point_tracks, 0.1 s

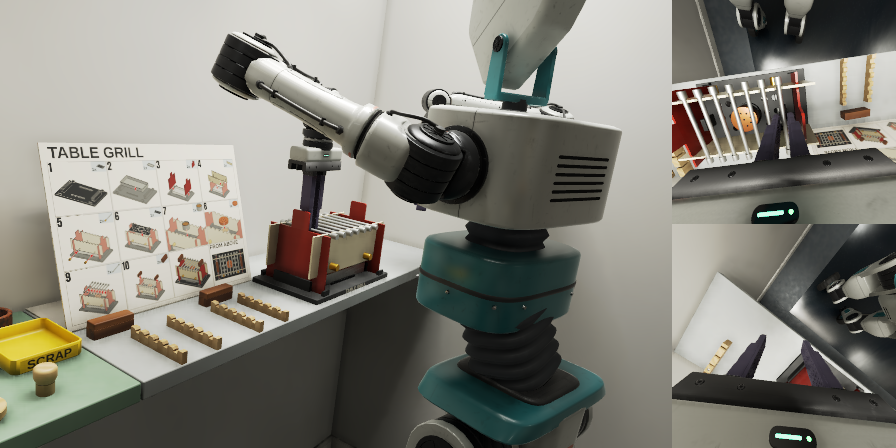R 218 -54 1369, -11 97 22, -8 21 -97, 66. L -58 -1 1146, -12 97 21, -55 11 -82, 14. Base. Camera 397, 12 -97 -21
0: (426.4, 156.2, 1.342)
1: (418.0, 199.5, 1.410)
2: (420.7, 205.3, 1.327)
10: (314.2, 167.7, 1.120)
11: (303.5, 223.5, 1.132)
12: (312.8, 221.7, 1.160)
base: (0.000, 0.000, 0.000)

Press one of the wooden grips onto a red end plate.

0: (426.5, 156.2, 1.342)
1: (418.1, 199.6, 1.410)
2: (420.8, 205.4, 1.327)
10: (315.0, 152.5, 1.112)
11: (304.2, 208.9, 1.124)
12: (313.6, 207.5, 1.151)
base: (0.000, 0.000, -0.001)
